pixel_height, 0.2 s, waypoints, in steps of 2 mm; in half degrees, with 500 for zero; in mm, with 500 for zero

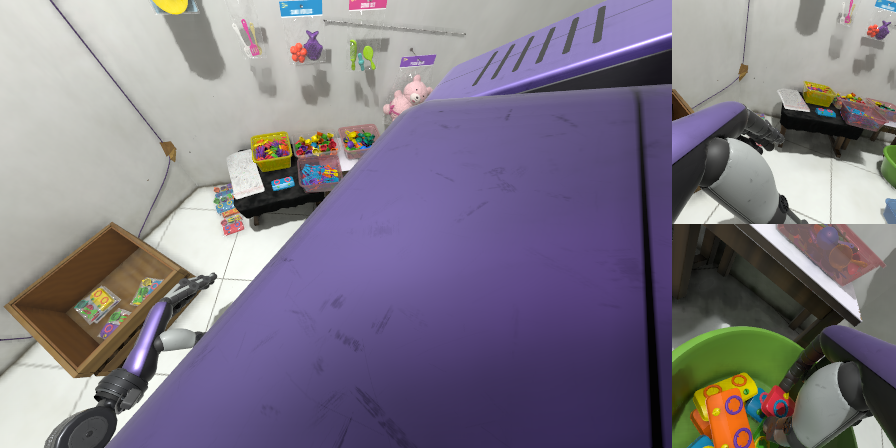R 295 1008 771, 3 100 -1, -15 2 99, 30, tips 26 45 217, 27 122 219, 11 79 109, -18 75 98, -39 74 89. L -360 744 141, 61 65 44, 53 8 -85, 168, tips 26 18 216, 37 -182 218, 7 -183 219, -22 -184 213, -49 -181 180. Camera 1093, 1 86 51, 100 -1 0

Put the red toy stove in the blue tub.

R387194060499500500485t501515496i502484496m500500500r500501500l501500500 L218305175
